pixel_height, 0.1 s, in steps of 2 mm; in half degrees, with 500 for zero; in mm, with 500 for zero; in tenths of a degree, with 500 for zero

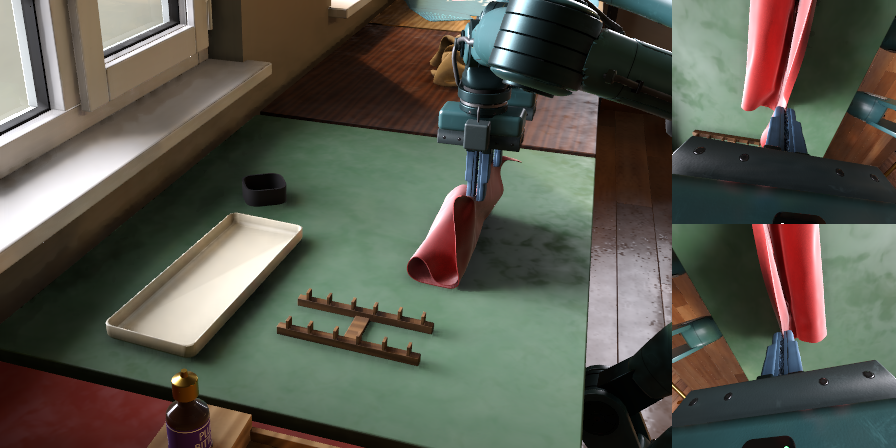R 259 472 1148, 3 100 -1, -95 3 32, 3. L 209 465 1008, 3 100 -1, 94 -3 -33, 3. Base. Camera 1380, 1 46 89, 100 -2 0

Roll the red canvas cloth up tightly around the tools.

R463150456499500497497 L442180460499500497497
